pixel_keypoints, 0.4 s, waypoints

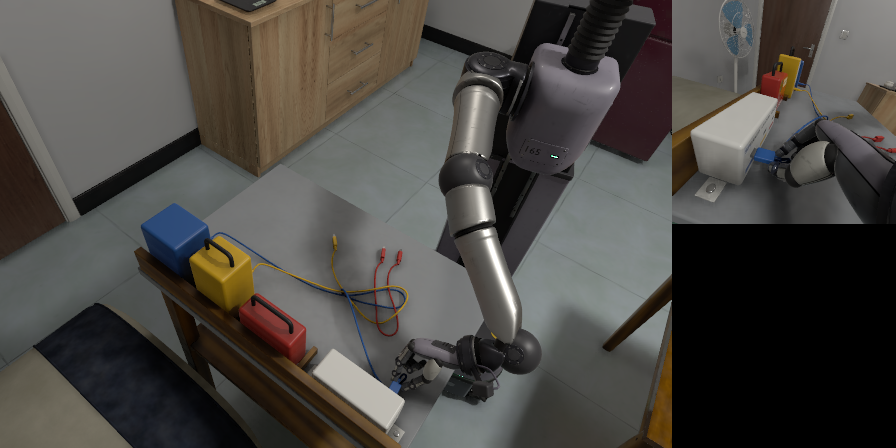R 113 273 780, -55 78 30, -68 -63 37, 0, tips 11 30 104, 13 50 106, 6 37 60, -8 34 54. Base. Camera 788, 7 -68 -73

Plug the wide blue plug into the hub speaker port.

R606663498566741499560730496t503511496i503483495m500500496r500500497 B500500500
